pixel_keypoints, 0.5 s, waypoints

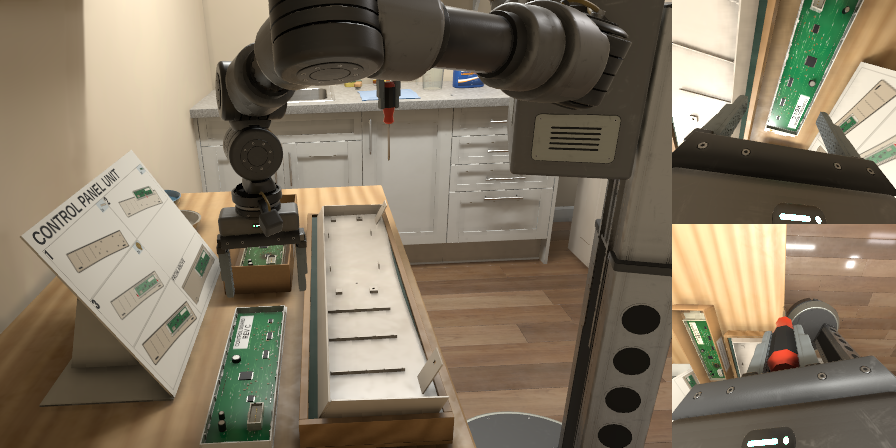R 134 -306 1338, 4 92 39, 96 -15 25, 28. L -105 91 793, 4 92 38, -99 8 -9, 97. Base. Camera 516, -3 -92 -38

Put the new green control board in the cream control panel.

R551246500547320502555319497 L404542502373652506450646496 B500500500
